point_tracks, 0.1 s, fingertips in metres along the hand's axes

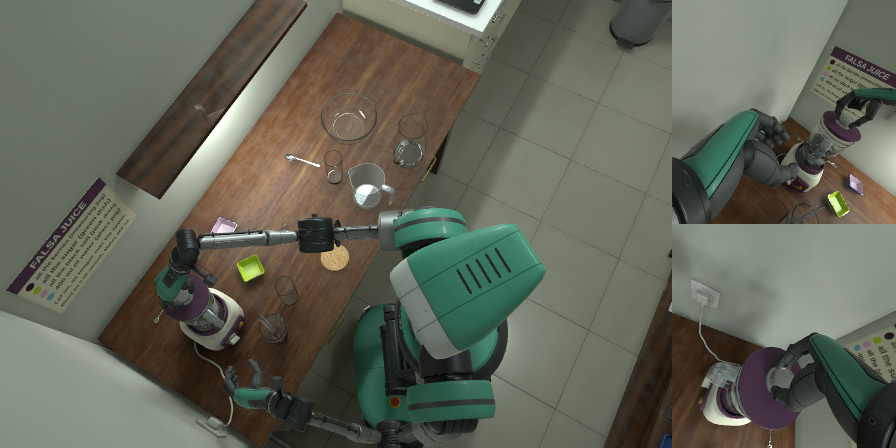R -419 201 1471, 5 37 93, -71 67 -23, 27, tips 15 22 124, 23 62 126, 8 68 125, -10 43 56, -22 42 51. L -246 373 1392, -31 -51 80, 92 -38 12, 38, tips 15 -20 124, 21 -73 126, 4 -74 126, -13 -74 122, -28 -76 110. Base. Camera 1794, -4 -37 -93
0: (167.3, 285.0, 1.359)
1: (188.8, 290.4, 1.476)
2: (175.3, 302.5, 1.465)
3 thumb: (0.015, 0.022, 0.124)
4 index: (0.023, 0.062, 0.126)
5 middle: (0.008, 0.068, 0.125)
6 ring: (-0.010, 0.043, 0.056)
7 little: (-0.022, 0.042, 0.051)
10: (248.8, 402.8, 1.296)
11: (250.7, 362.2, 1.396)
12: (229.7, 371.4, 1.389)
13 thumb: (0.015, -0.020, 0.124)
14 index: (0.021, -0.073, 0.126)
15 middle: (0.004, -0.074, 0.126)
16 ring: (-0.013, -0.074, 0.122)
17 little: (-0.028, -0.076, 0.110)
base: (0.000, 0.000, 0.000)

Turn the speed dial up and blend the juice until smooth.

0: (167.2, 285.0, 1.360)
1: (186.6, 292.4, 1.475)
2: (177.4, 300.6, 1.468)
3 thumb: (0.020, 0.061, 0.109)
4 index: (0.021, 0.045, 0.120)
5 middle: (0.006, 0.047, 0.116)
6 ring: (-0.010, 0.044, 0.055)
10: (248.9, 402.8, 1.296)
11: (250.8, 362.2, 1.396)
12: (229.7, 371.4, 1.389)
16 ring: (-0.012, -0.074, 0.121)
